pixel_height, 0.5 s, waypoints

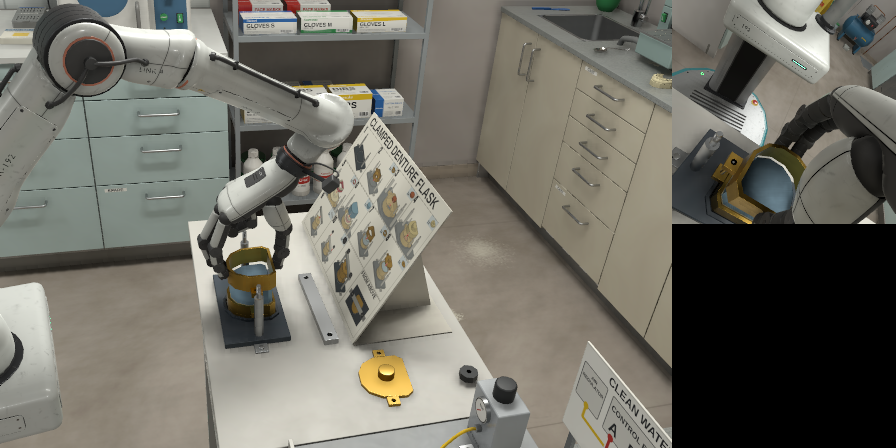R -115 719 1027, 0 100 2, -97 1 -25, 76, tips 22 18 177, 34 115 178, 9 115 178, -14 61 79, -31 60 73. Base. Camera 824, 3 52 85, 100 -6 0

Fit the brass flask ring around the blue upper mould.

R249275076499501501486t503543491i498478497m499477495r500501500l501499501 B500500500
